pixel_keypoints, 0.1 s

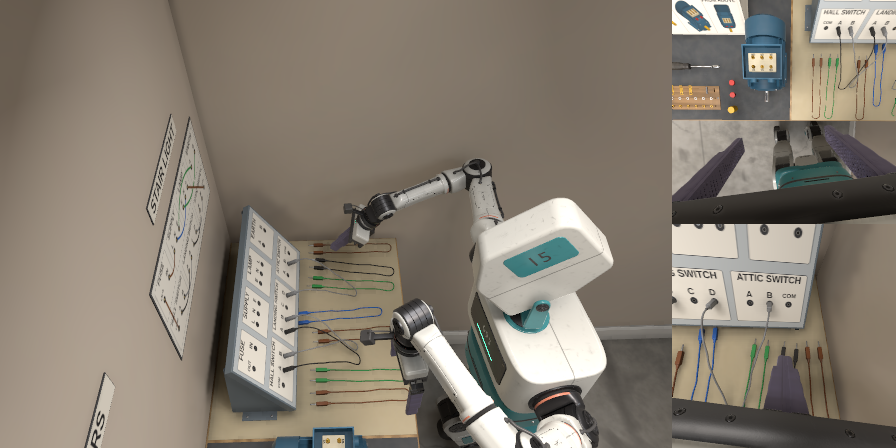R -2 72 1888, -55 48 69, 12 -77 63, 0. L 149 343 1275, 2 64 76, -17 -75 64, 128. Base. Camera 2427, -2 -65 -76

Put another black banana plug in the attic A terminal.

R518519519496545517497538517 L570692500558686500575778500 B500500500
